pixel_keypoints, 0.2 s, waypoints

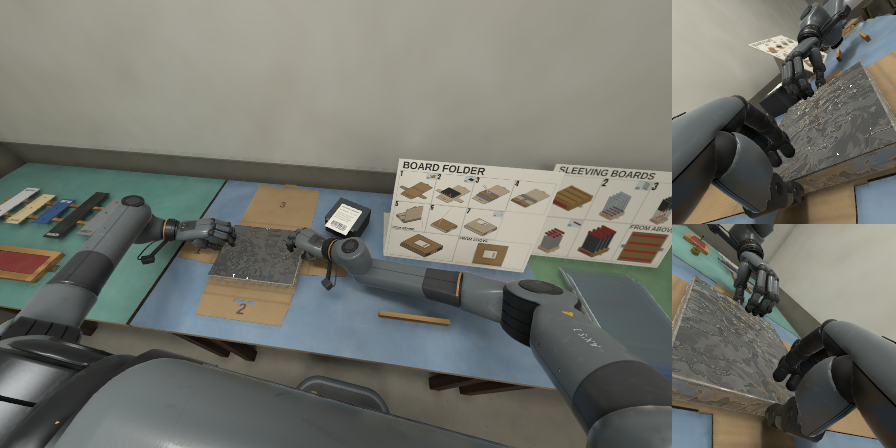R -117 87 699, -40 36 84, -74 -67 -6, 24, tips 17 26 123, 25 67 125, 6 67 125, -14 67 121. L -350 65 717, 48 47 74, -85 46 25, 26, tips 17 -24 124, 25 -67 125, 6 -67 124, -14 -67 121. Base. Head 12 50. Camera 1421, 0 -64 -77

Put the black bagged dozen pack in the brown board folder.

R472525502464546500457537501t511527492i500500500m500500500r500500500 L357506511389533504396528511t509471491i500500500m500499500r500500500 B500500500 E499500
